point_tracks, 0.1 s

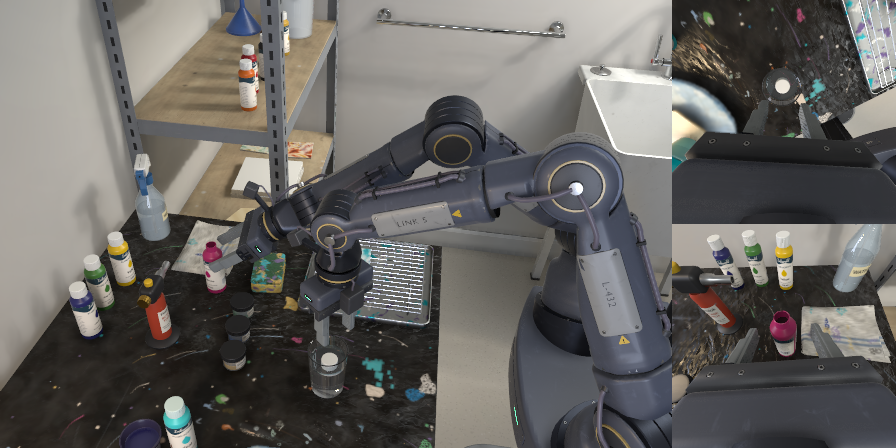R -235 57 1195, -84 41 35, 3 -61 79, 75. L 0 171 958, -2 79 61, 75 -39 53, 44. Camera 1642, 2 -79 -61
0: (266.7, 227.1, 1.153)
1: (214.8, 266.9, 1.157)
2: (223.7, 236.5, 1.232)
10: (336.4, 273.7, 0.884)
11: (349.4, 318.6, 0.975)
12: (319.5, 337.7, 0.941)

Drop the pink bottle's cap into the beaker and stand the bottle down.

0: (277.3, 211.9, 1.127)
1: (224.2, 252.6, 1.132)
2: (232.6, 222.5, 1.207)
10: (347.1, 256.8, 0.852)
11: (359.5, 304.9, 0.943)
12: (328.9, 324.2, 0.909)
